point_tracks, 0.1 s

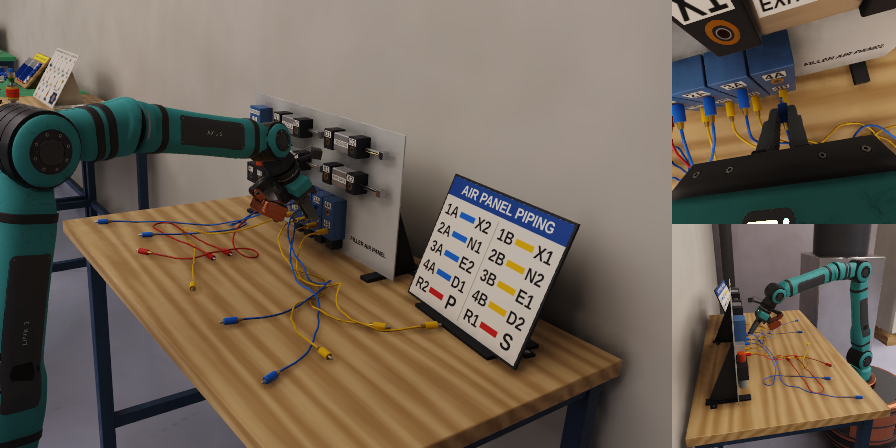R -61 -22 1601, 40 71 57, 57 29 -77, 12. Base. Camera 617, 5 -95 -32
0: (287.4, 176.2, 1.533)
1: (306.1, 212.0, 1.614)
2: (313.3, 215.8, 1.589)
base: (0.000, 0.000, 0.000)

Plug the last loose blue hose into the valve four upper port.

0: (289.7, 174.0, 1.533)
1: (309.9, 210.4, 1.610)
2: (314.4, 212.8, 1.594)
